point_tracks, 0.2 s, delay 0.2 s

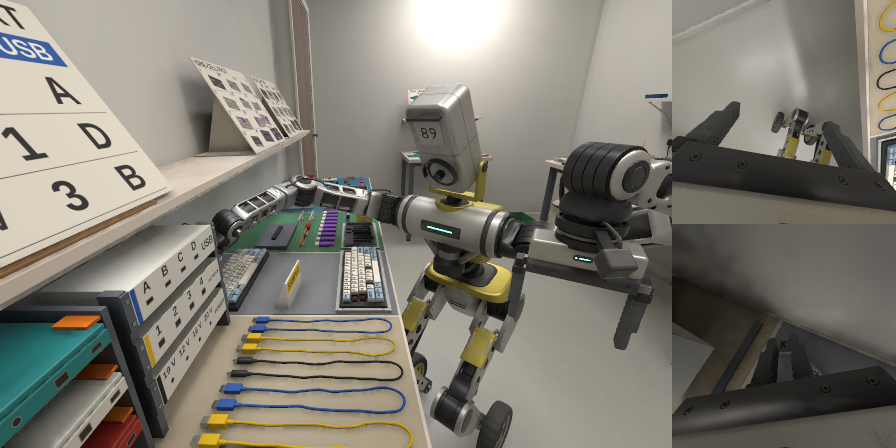R -388 170 745, -57 81 -13, -56 -27 78, 17. L 314 134 428, 4 94 35, -82 -17 54, 110. Base. Camera 1239, -4 -94 -35
0: (204.8, 252.6, 0.761)
1: (174.8, 297.3, 0.731)
2: (172.5, 290.4, 0.760)
10: (584.0, 240.7, 0.386)
11: (509.4, 305.3, 0.464)
12: (625.1, 338.0, 0.393)
base: (0.000, 0.000, 0.000)

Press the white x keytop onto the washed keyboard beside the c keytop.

0: (229.2, 233.7, 0.744)
1: (198.1, 277.2, 0.720)
2: (196.4, 271.1, 0.748)
10: (584.2, 240.9, 0.386)
11: (509.5, 305.5, 0.464)
12: (625.3, 338.2, 0.393)
